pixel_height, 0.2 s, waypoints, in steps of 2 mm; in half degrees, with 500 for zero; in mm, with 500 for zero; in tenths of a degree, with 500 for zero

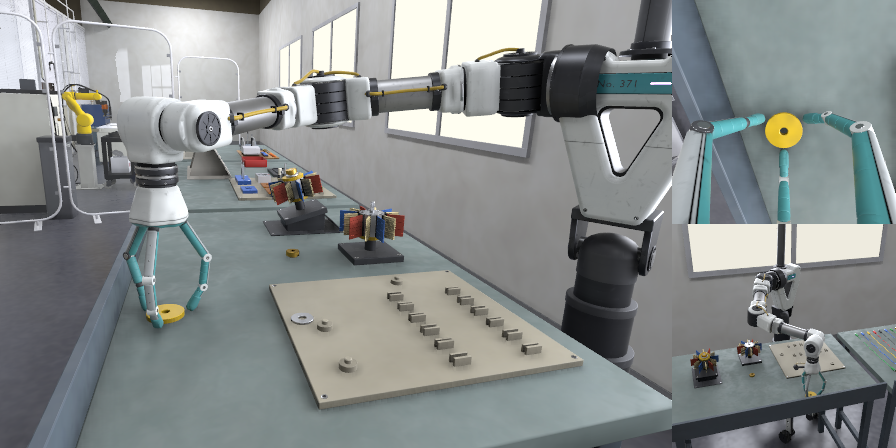R -262 328 673, 0 100 0, 90 0 -43, 66, tips 0 -40 199, 34 19 199, -34 19 199. Base. Camera 1179, 1 25 97, 100 -4 0

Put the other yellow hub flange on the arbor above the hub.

R165310424500500500491t500505500i496498500m504498500 B500500500
